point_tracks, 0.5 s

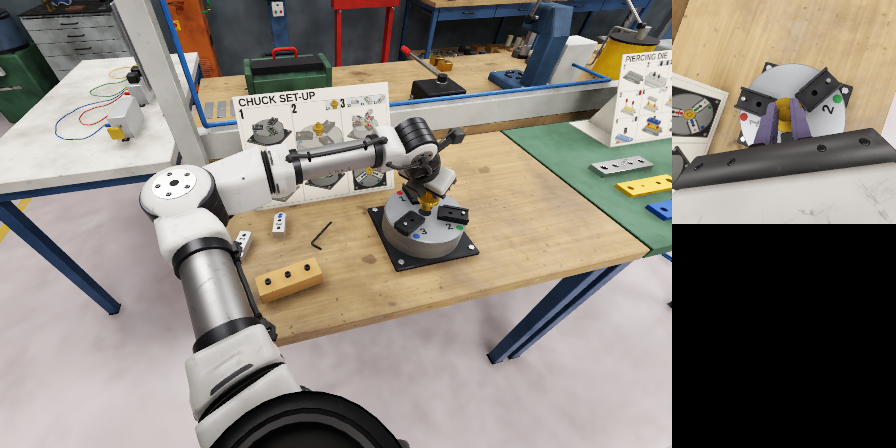R 224 -78 687, 42 26 87, 70 52 -49, 17. Base. Head -14 46. Camera 577, 0 -70 -72
0: (422.4, 168.2, 0.582)
1: (423.9, 186.1, 0.696)
2: (437.7, 193.5, 0.678)
base: (0.000, 0.000, 0.000)
head: (-0.243, 0.802)

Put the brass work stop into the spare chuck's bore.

0: (421.4, 173.5, 0.591)
1: (426.0, 192.1, 0.701)
2: (433.4, 196.1, 0.691)
